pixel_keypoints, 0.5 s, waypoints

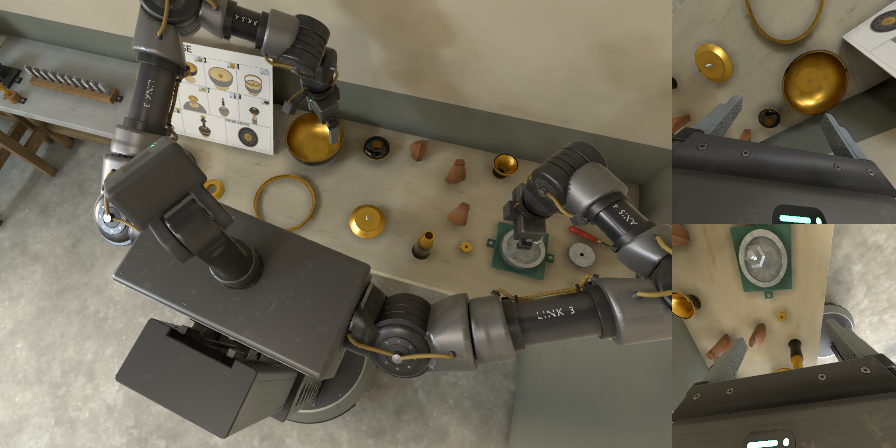R 401 9 904, 5 35 93, -12 93 -35, 110. L -33 -261 1010, 5 35 93, -47 -82 33, 110. Base. Camera 1098, -5 -35 -93

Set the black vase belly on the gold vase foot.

R695474500 L484324559481349544495384560
